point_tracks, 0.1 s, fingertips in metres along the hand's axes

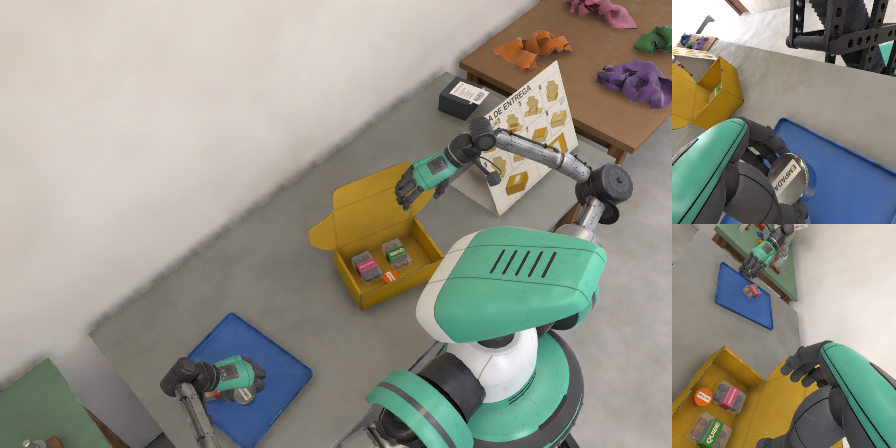R 205 -59 1383, -13 50 86, -91 28 -30, 73, tips 15 2 124, 21 91 125, 4 91 126, -13 91 122, -27 93 108. L -212 392 1339, 2 55 83, -91 35 -21, 48, tips 15 -14 125, 21 -77 126, 4 -76 126, -13 -71 122, -27 -72 109. Base. Camera 1378, -7 -62 -78
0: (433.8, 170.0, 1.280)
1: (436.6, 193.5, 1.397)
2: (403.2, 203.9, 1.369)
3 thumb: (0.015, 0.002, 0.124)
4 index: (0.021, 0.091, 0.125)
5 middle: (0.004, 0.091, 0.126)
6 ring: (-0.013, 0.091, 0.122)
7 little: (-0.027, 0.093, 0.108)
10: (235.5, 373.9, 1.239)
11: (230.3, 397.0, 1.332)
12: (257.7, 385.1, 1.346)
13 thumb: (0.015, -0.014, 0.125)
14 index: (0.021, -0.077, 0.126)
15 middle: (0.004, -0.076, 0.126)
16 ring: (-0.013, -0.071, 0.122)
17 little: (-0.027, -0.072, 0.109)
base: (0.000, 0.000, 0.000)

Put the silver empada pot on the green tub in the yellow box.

0: (433.6, 169.8, 1.281)
1: (436.5, 193.4, 1.398)
2: (403.0, 203.8, 1.370)
3 thumb: (0.015, 0.003, 0.124)
10: (251.8, 350.2, 1.265)
11: (249.0, 373.3, 1.359)
12: (269.9, 364.6, 1.369)
13 thumb: (0.016, -0.021, 0.124)
14 index: (0.021, -0.074, 0.125)
15 middle: (0.004, -0.072, 0.125)
